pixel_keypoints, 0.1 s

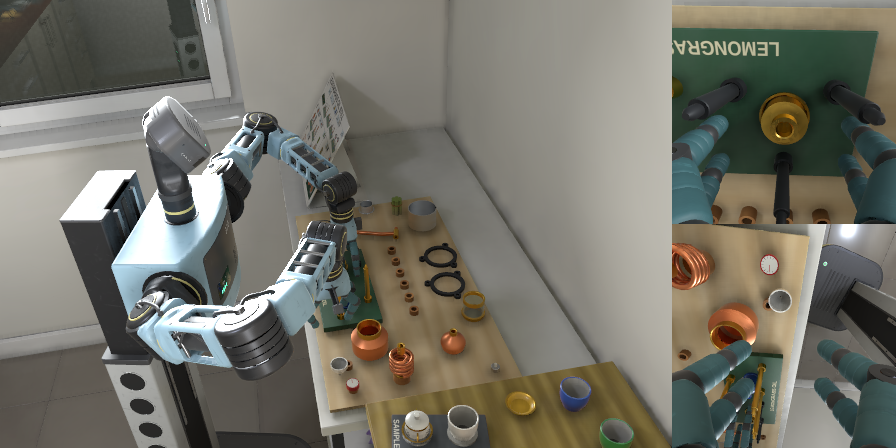R -13 183 1353, 2 69 72, -96 21 -16, 53, tips 19 -34 131, 19 35 132, -19 35 131, -19 -35 131. L 26 94 1717, 8 83 55, -16 -54 83, 93, tips 19 55 131, 19 -54 132, -19 -57 132, -19 57 132. Base. Camera 1110, -8 -82 -57

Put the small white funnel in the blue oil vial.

R492595531507645526480661520t500506499i500493499m500491499r500509499 L504475486504513489511553484t500503500i500496500m500499500r500501500 B500500500
